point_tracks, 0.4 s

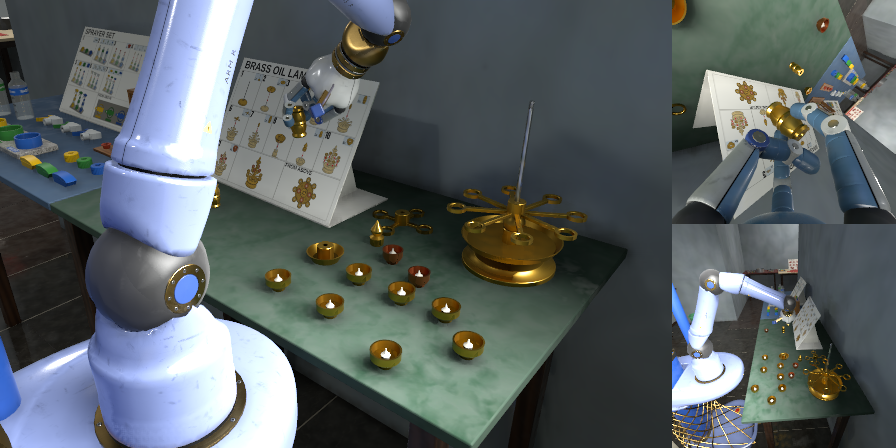R -59 -184 975, -51 42 75, -53 -84 12, 30, tips 0 28 103, 20 5 150, -19 7 150. Base. Camera 500, 0 -90 -44
0: (336.4, 75.4, 0.886)
1: (308.7, 129.8, 0.973)
2: (293.8, 106.3, 0.978)
3: (0.000, 0.028, 0.103)
4: (0.020, 0.005, 0.150)
5: (-0.019, 0.007, 0.150)
base: (0.000, 0.000, 0.000)

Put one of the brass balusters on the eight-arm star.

0: (395.2, 47.3, 0.824)
1: (364.8, 102.6, 0.921)
2: (355.9, 84.6, 0.928)
4: (0.006, 0.004, 0.146)
5: (-0.005, 0.005, 0.145)
